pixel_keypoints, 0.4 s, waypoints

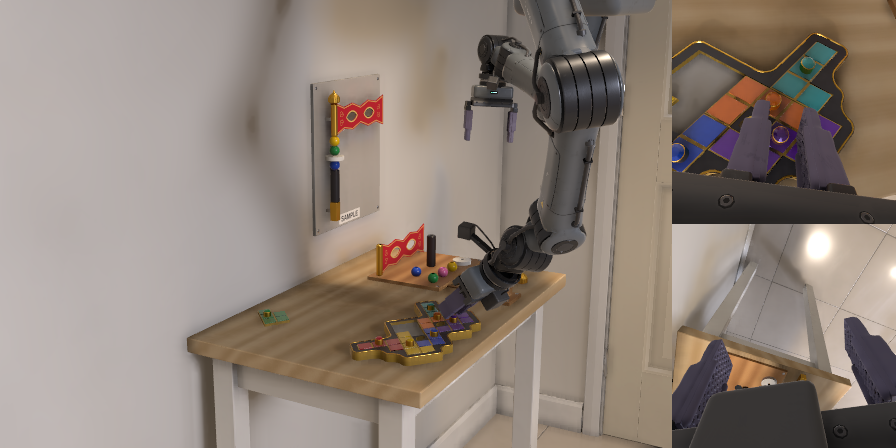R 374 -214 2215, -5 98 18, 100 4 2, 94. L 209 147 1610, -47 52 72, 77 -16 62, 24. Base. Camera 1333, -1 -97 -24

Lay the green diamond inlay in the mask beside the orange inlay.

R654295500 L624543500604592501582599502 B500500500
